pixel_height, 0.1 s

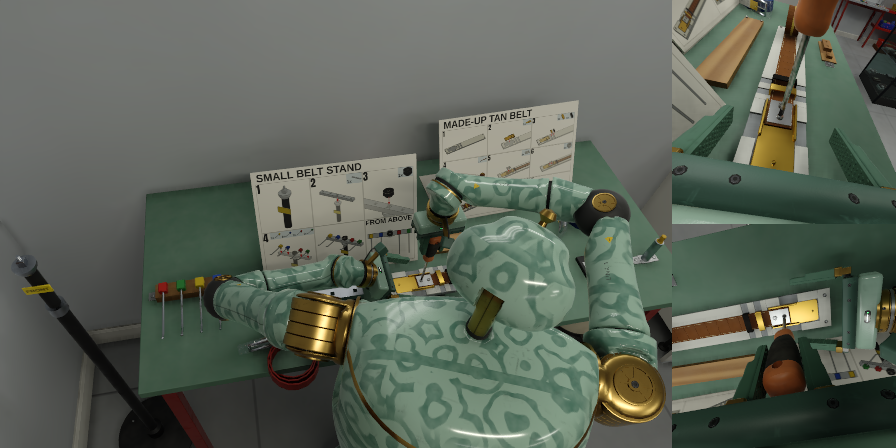R 256 1009 727, 0 100 0, -97 0 -24, 33. L 223 1145 722, 89 42 16, 18 0 -98, 110. Base. Camera 1188, 2 79 62, 100 -3 0

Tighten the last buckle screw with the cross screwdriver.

R431247178500504500467 L409278042 B500500500
